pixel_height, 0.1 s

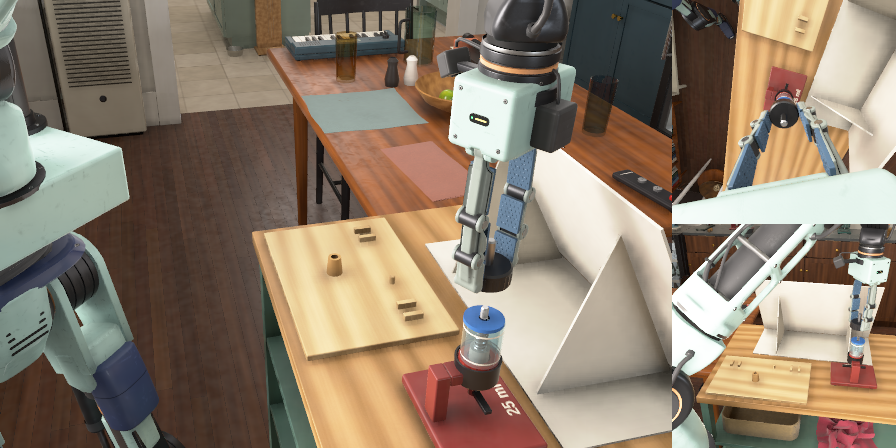R 148 357 557, -1 100 1, 71 0 71, 47. Base. Camera 566, 0 50 86, 100 -1 0

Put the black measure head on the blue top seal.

R492261205499496500494 B500500500
